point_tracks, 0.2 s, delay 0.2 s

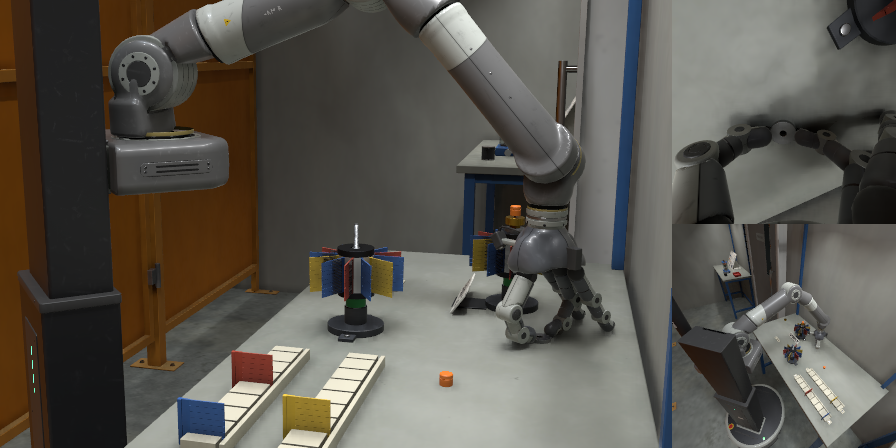R 312 173 1332, 0 98 20, 82 -11 56, 27, tips 0 -27 157, 30 122 159, 0 23 160, -30 120 161. Base. Camera 1296, 0 -98 -20
0: (543.3, 260.2, 1.308)
1: (528.4, 339.2, 1.319)
2: (549.7, 333.6, 1.345)
3: (0.000, -0.027, 0.157)
4: (0.030, 0.122, 0.159)
5: (0.000, 0.023, 0.160)
6: (-0.030, 0.120, 0.161)
base: (0.000, 0.000, 0.000)

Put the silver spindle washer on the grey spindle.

0: (542.9, 258.7, 1.308)
1: (531.5, 336.8, 1.323)
2: (545.8, 333.1, 1.341)
3: (0.000, -0.024, 0.156)
4: (0.030, 0.109, 0.169)
5: (0.000, 0.019, 0.158)
6: (-0.030, 0.112, 0.167)
